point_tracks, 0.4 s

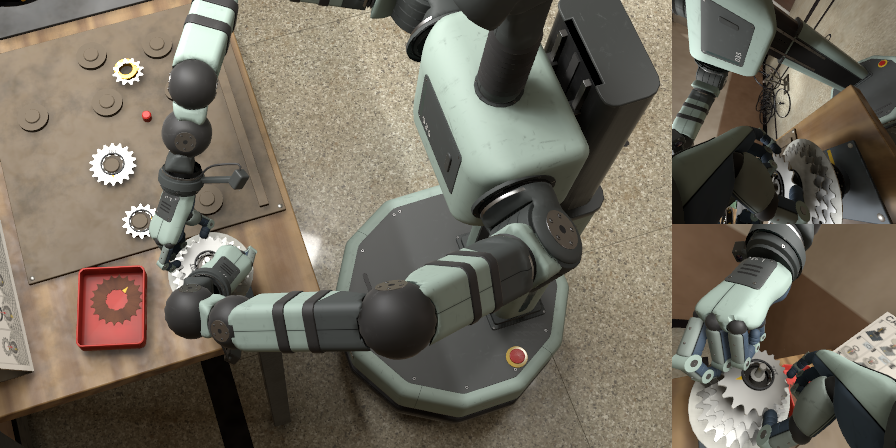R -217 43 1567, 24 54 80, -62 73 -30, 31, tips 13 9 91, 13 69 91, 5 37 63, -8 34 56. L -165 81 1552, -27 16 95, -62 73 -30, 30, tips 12 -10 91, 13 -69 91, 5 -37 62, -8 -34 56. Base. Camera 2453, 1 -37 -93
0: (160.9, 207.2, 1.471)
1: (202.2, 238.9, 1.575)
2: (179.8, 263.9, 1.559)
3: (0.013, 0.009, 0.091)
4: (0.013, 0.069, 0.091)
5: (0.005, 0.037, 0.063)
6: (-0.008, 0.034, 0.056)
10: (238.5, 267.2, 1.438)
11: (212.9, 289.7, 1.545)
12: (235.0, 264.6, 1.560)
13: (0.012, -0.010, 0.091)
14: (0.013, -0.069, 0.091)
15: (0.005, -0.037, 0.062)
16: (-0.008, -0.034, 0.056)
base: (0.000, 0.000, 0.000)

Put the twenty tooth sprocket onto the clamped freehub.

0: (162.5, 209.5, 1.469)
1: (202.0, 240.9, 1.575)
2: (180.3, 265.1, 1.559)
3: (0.016, 0.009, 0.091)
4: (0.013, 0.067, 0.091)
5: (0.005, 0.037, 0.062)
6: (-0.009, 0.034, 0.055)
10: (237.0, 266.5, 1.440)
11: (212.7, 289.1, 1.546)
12: (234.0, 264.9, 1.561)
13: (0.011, -0.010, 0.091)
14: (0.012, -0.068, 0.092)
16: (-0.008, -0.033, 0.056)
